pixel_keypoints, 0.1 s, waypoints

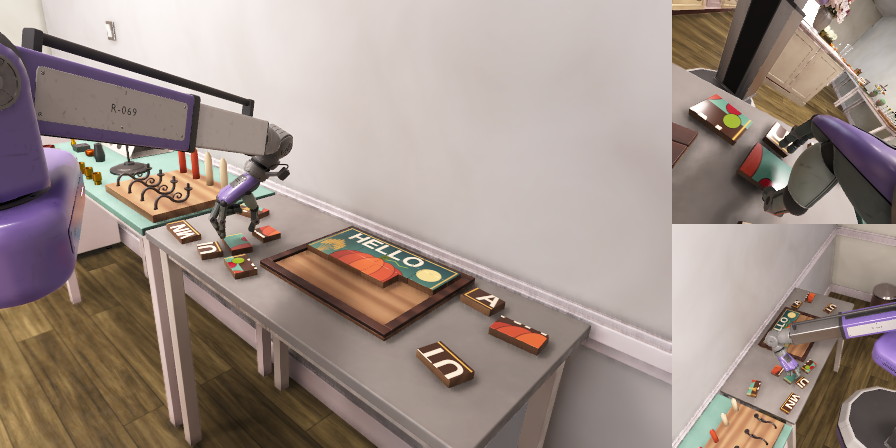R -239 13 1160, -2 92 40, -88 17 -44, 58, tips 15 11 122, 23 84 123, 6 84 122, -8 31 78, -18 32 71. Base. Camera 1258, 2 -92 -40

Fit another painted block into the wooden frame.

R399443499419509501384518498t500501500i500501500m500499500r499500500l500500501 B500499500
